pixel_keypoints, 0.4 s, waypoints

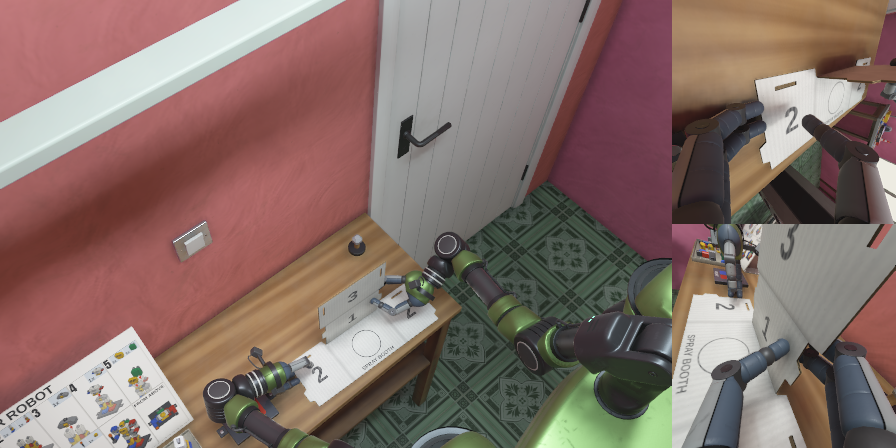R 96 192 1707, -95 27 13, -25 -95 18, 0, tips 0 -2 140, 12 15 146, -12 9 145. L -88 363 1660, 53 7 85, 69 -62 -38, 40, tips 0 29 145, 12 -30 147, -12 -27 146. Base. Camera 2400, -1 -55 -84

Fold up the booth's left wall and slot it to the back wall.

R582595502538620502536608502t500510495i500483493m500483492 L440742490470705496458725494t500500500i500502500m500499500 B500500500
